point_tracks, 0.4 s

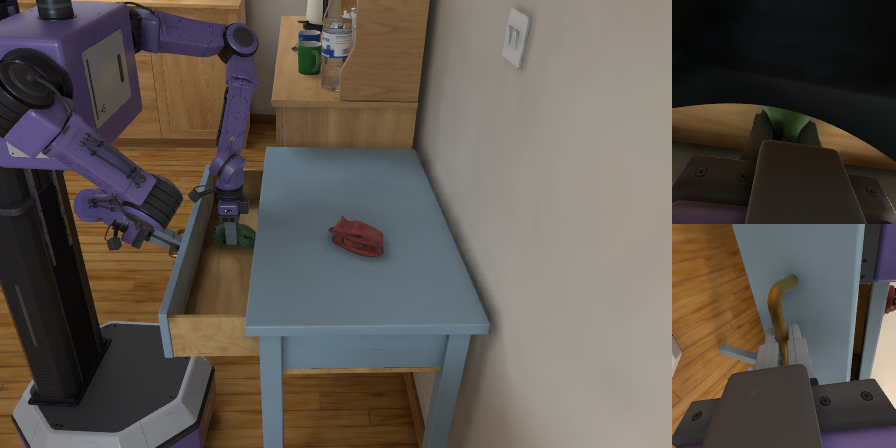R -398 48 1399, 83 45 33, 55 -73 -41, 12. L -274 33 1484, -4 85 52, 6 53 -85, 23. Base. Camera 1440, 4 -85 -52
0: (129.9, 220.8, 1.359)
1: (172.9, 246.9, 1.405)
2: (178.5, 237.8, 1.392)
10: (228.9, 195.9, 1.421)
11: (230.7, 240.1, 1.466)
12: (232.4, 231.2, 1.503)
base: (0.000, 0.000, 0.000)

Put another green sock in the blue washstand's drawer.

0: (128.4, 221.0, 1.359)
1: (172.3, 245.5, 1.403)
2: (175.9, 239.9, 1.395)
10: (229.0, 195.8, 1.421)
11: (229.6, 246.6, 1.439)
12: (233.6, 225.1, 1.528)
